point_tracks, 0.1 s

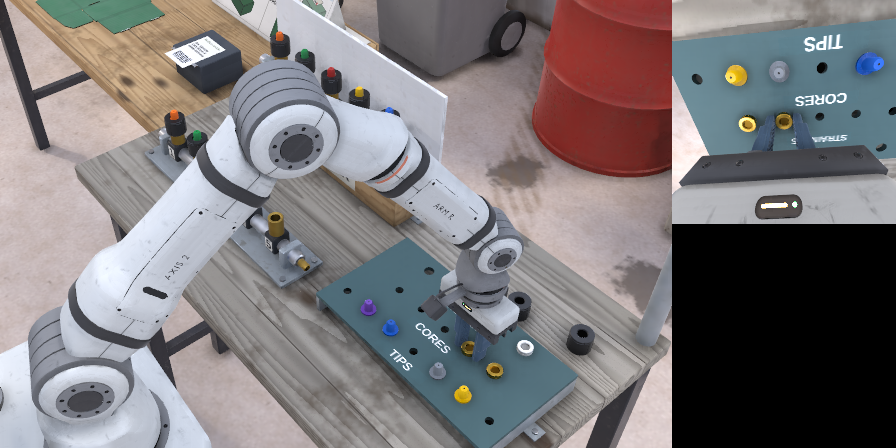R 202 181 1238, 0 72 70, -63 -54 56, 26. Base. Camera 1048, -1 -72 -70
0: (479.2, 291.3, 1.154)
1: (480.6, 353.6, 1.225)
2: (458.6, 334.7, 1.251)
base: (0.000, 0.000, 0.000)

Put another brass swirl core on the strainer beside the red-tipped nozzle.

0: (479.0, 291.5, 1.155)
1: (474.2, 348.4, 1.233)
2: (464.4, 340.0, 1.244)
